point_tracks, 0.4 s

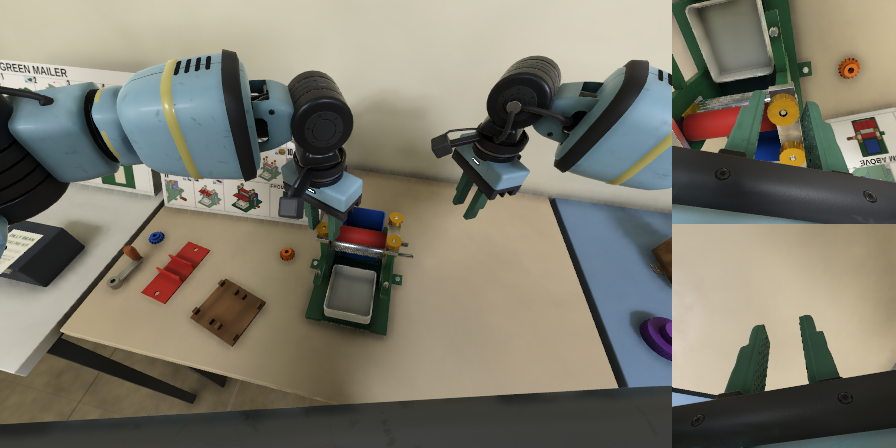R 239 -34 516, 0 64 77, -27 -74 62, 28. L -21 6 479, 0 63 77, -81 -45 37, 32. Base. Head -3 50. Camera 1347, 0 -64 -77
0: (492.4, 150.1, 0.423)
1: (471.8, 213.9, 0.501)
2: (457.5, 195.8, 0.530)
10: (319.8, 172.0, 0.387)
11: (310.9, 219.5, 0.489)
12: (335.2, 233.2, 0.470)
base: (0.000, 0.000, 0.000)
head: (-0.049, 0.880)

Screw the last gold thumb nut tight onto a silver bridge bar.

0: (492.3, 150.1, 0.423)
1: (471.7, 213.9, 0.501)
2: (457.4, 195.8, 0.530)
10: (319.8, 172.2, 0.387)
11: (308.0, 230.0, 0.474)
12: (337.3, 222.9, 0.484)
